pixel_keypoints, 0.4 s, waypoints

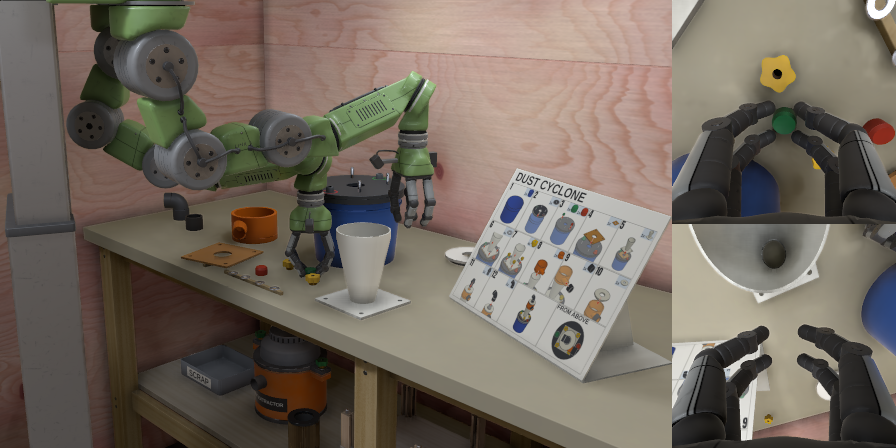R 155 -13 1665, 0 96 27, -35 -25 90, 29, tips 18 -23 146, 18 23 147, -18 23 147, -18 -22 147. L -56 101 1808, 0 97 26, -100 -1 2, 19, tips 18 17 147, 18 -17 146, -18 -17 147, -18 17 147. Base. Camera 594, 0 -96 -27

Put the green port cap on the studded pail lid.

R575404500580494498567485502t500500500i500500500m500500500r500500500 L474488500469565500480565500t500493500i500506500m500508500r500492500 B500500500
